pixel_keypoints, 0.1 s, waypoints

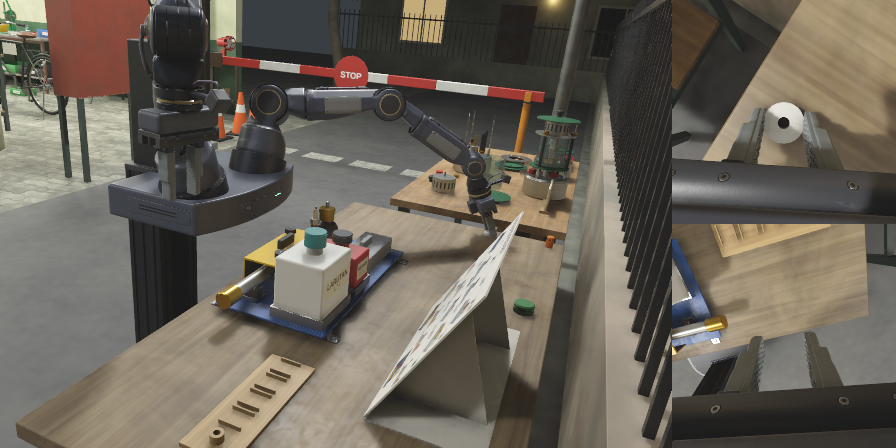R -233 -53 827, -8 94 35, -56 25 -79, 36. L 482 19 1709, 33 88 35, 5 35 -93, 35. Base. Camera 592, 7 -94 -35

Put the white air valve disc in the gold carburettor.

R344327500360441500331452500 L638441487650497490646490485 B500500500
